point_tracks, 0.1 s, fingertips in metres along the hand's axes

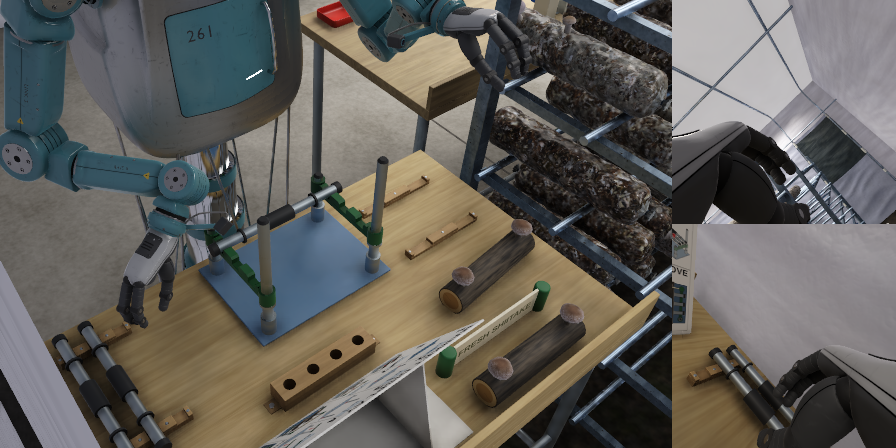R -309 146 1176, -6 87 49, -55 38 -74, 36, tips 15 21 124, 24 72 125, 7 72 125. L 261 -226 1070, 49 87 -4, -38 25 89, 33, tips 15 -23 124, 24 -71 126, 7 -70 125. Base. Camera 1066, 3 -71 -70
0: (145.6, 249.7, 1.117)
1: (162.7, 302.7, 1.197)
2: (137.9, 318.5, 1.155)
3 thumb: (0.015, 0.021, 0.124)
4 index: (0.024, 0.072, 0.125)
5 middle: (0.007, 0.072, 0.125)
10: (467.6, 6.8, 1.074)
11: (496.7, 82.1, 1.093)
12: (517.5, 66.8, 1.046)
13 thumb: (0.015, -0.023, 0.124)
14 index: (0.024, -0.071, 0.126)
15 middle: (0.007, -0.070, 0.125)
base: (0.000, 0.000, 0.000)

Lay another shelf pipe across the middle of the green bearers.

0: (131.7, 270.8, 1.116)
1: (145.1, 328.6, 1.185)
2: (115.6, 339.6, 1.146)
3 thumb: (0.015, 0.022, 0.124)
10: (467.6, 6.9, 1.074)
11: (496.7, 82.2, 1.093)
12: (517.5, 66.9, 1.046)
15 middle: (0.006, -0.070, 0.125)
